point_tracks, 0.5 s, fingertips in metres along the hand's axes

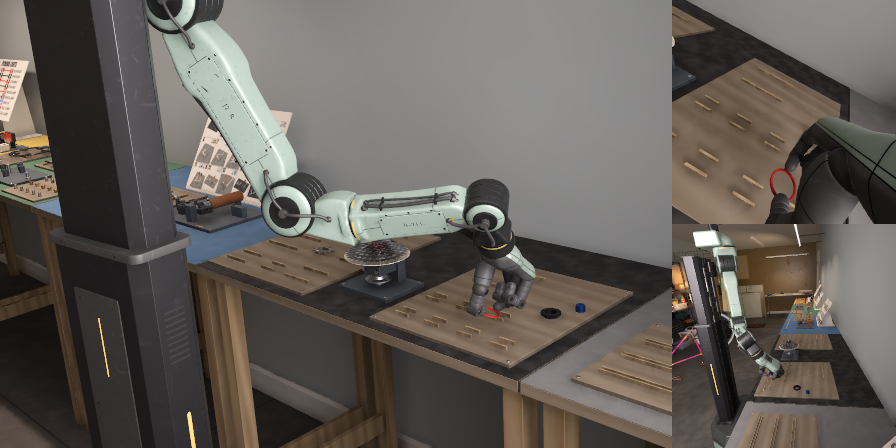R 283 167 1588, -18 94 30, 72 -8 69, 19, tips 22 29 129, 23 83 130, 8 53 78, -13 50 69. Base. Camera 691, -8 -95 -29
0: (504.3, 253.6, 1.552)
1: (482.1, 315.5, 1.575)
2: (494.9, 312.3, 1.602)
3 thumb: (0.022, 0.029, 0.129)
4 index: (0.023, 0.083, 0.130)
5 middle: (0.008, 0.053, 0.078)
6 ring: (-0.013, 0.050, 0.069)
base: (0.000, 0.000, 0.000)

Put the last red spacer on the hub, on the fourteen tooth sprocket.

0: (454.2, 215.8, 1.641)
1: (440.7, 275.2, 1.670)
2: (448.7, 273.0, 1.686)
3 thumb: (0.022, 0.032, 0.128)
4 index: (0.023, 0.079, 0.129)
6 ring: (-0.013, 0.050, 0.070)
